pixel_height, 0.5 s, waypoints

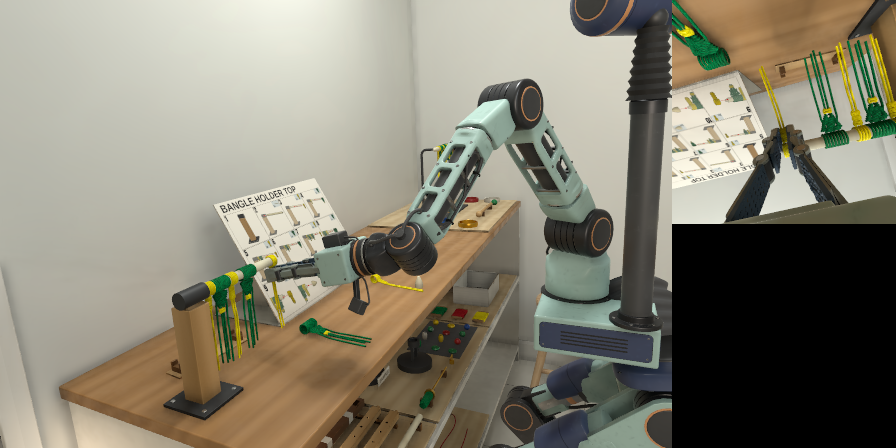R -132 275 874, -85 23 48, -49 0 -87, 11. Base. Camera 423, -2 21 98, 100 8 0

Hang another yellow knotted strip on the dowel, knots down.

R263280147500500500489 B500500500
